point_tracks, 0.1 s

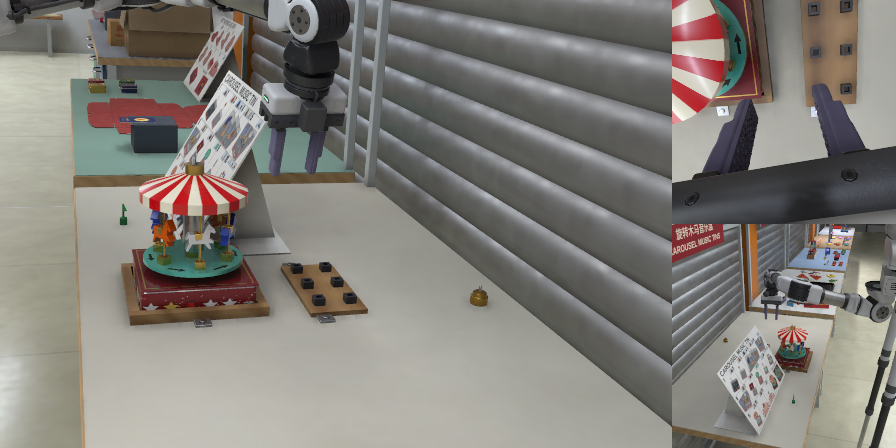R -62 -86 1168, -18 83 53, 90 -8 42, 46. Base. Camera 509, 7 -95 -31
0: (305.2, 88.5, 1.105)
1: (271.0, 165.2, 1.154)
2: (312.8, 163.1, 1.182)
base: (0.000, 0.000, 0.000)

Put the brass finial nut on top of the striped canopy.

0: (307.3, 90.7, 1.107)
1: (272.7, 167.1, 1.156)
2: (314.5, 165.1, 1.184)
base: (0.038, 0.000, 0.000)
